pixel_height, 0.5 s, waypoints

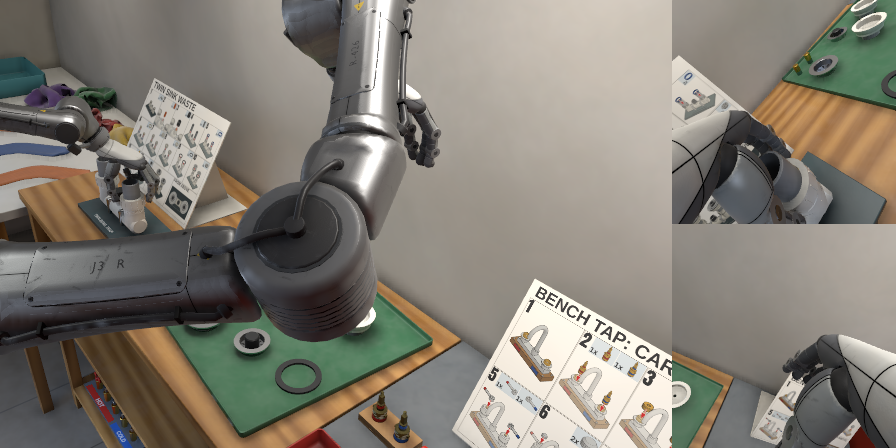R 80 354 770, 0 100 0, 89 0 47, 104, tips 9 -10 133, 25 112 135, 7 113 135, -11 113 131. L -464 731 1310, -1 100 -2, -97 -2 -26, 61, tips 12 -12 134, 26 -90 135, 7 -89 135, -11 -43 70. Base. Camera 843, 3 51 86, 100 -5 0

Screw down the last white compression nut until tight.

R380158489500500500500 L131195112502388499499t500500500i500500500m500500500r500500501 B500500500
